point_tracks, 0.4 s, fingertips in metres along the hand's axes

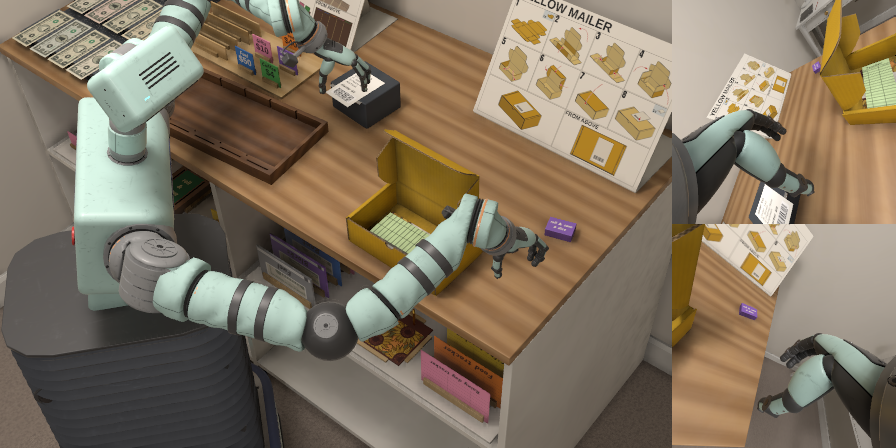R 314 72 1663, 7 68 73, 90 -36 25, 56, tips 13 5 104, 18 74 105, 3 73 105. L 15 -275 1914, 7 69 72, -100 8 2, 70, tips 13 2 105, 18 -81 105, 4 -80 105. Base. Camera 2230, -8 -69 -72
0: (519.3, 217.1, 1.576)
1: (495.9, 272.6, 1.653)
2: (532.8, 256.2, 1.673)
3 thumb: (0.013, 0.005, 0.104)
4 index: (0.018, 0.074, 0.105)
5 middle: (0.003, 0.073, 0.105)
10: (338.4, 36.9, 1.827)
11: (320.2, 88.1, 1.915)
12: (364.7, 84.3, 1.913)
13 thumb: (0.013, 0.002, 0.105)
14 index: (0.018, -0.081, 0.105)
15 middle: (0.004, -0.080, 0.105)
base: (0.000, 0.000, 0.000)

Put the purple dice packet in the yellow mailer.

0: (518.8, 216.2, 1.576)
1: (495.5, 271.7, 1.654)
2: (532.6, 255.3, 1.673)
4 index: (0.018, 0.073, 0.105)
10: (338.1, 36.3, 1.828)
11: (319.8, 87.6, 1.916)
12: (364.6, 83.8, 1.914)
15 middle: (0.004, -0.081, 0.105)
base: (0.004, -0.037, 0.068)
